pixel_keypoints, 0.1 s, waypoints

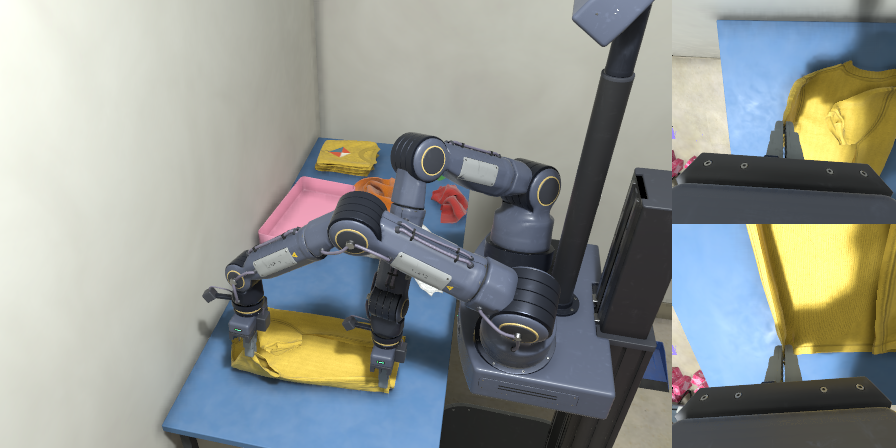R 110 361 1367, 0 87 50, 27 -48 84, 2. L -195 287 1359, -3 85 52, 27 -49 83, 2. Base. Camera 1159, -3 -80 -60

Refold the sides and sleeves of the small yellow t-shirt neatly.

R550663509546729506547723502 L418609514420668508417674512 B500500500
